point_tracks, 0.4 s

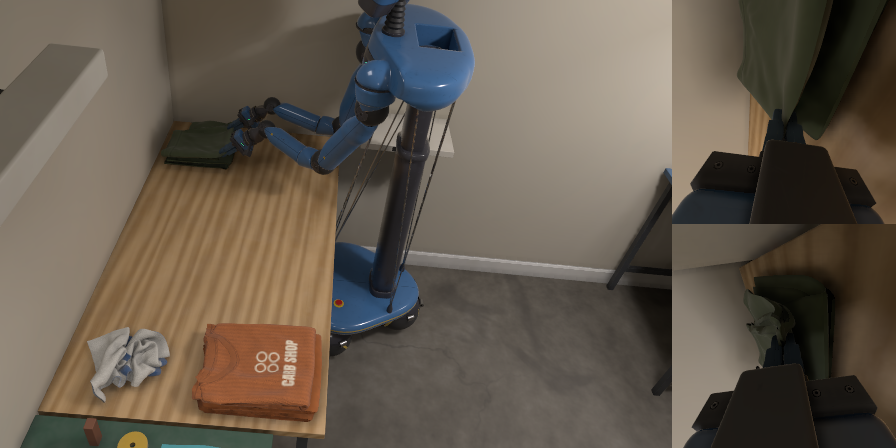R -467 -429 2546, -86 36 36, 51 66 56, 7. L -473 -302 2401, -86 37 36, 51 66 55, 8. Base. Camera 1479, 10 -74 -66
0: (252.0, 115.2, 2.502)
1: (228.5, 124.5, 2.538)
2: (232.2, 129.0, 2.553)
10: (245.3, 139.1, 2.358)
11: (224.6, 153.5, 2.408)
12: (220.4, 148.7, 2.393)
base: (0.000, 0.000, 0.000)

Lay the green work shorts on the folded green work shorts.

0: (254.3, 117.8, 2.508)
1: (231.2, 127.6, 2.546)
2: (234.6, 131.6, 2.559)
10: (247.9, 141.9, 2.364)
11: (227.1, 156.2, 2.414)
12: (223.4, 152.0, 2.401)
